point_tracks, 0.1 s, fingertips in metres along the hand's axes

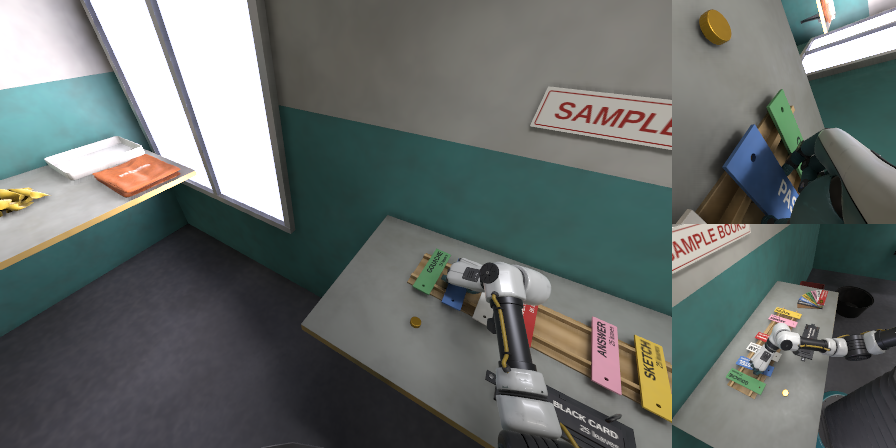R 354 177 771, 28 37 89, -84 -36 41, 29, tips 15 16 124, 15 75 125, 6 44 67, -10 40 60, -21 40 54. Base. Camera 662, 0 -77 -64
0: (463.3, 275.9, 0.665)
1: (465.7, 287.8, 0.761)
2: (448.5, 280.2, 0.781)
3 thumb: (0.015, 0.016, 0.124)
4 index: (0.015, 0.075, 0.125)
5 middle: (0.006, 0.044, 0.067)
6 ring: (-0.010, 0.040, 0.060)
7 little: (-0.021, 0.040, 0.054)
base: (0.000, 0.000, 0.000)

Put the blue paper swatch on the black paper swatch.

0: (463.7, 276.0, 0.663)
1: (463.4, 286.8, 0.762)
2: (451.3, 281.4, 0.776)
3 thumb: (0.017, 0.035, 0.121)
4 index: (0.017, 0.058, 0.121)
5 middle: (0.006, 0.044, 0.066)
6 ring: (-0.010, 0.041, 0.058)
7 little: (-0.021, 0.040, 0.053)
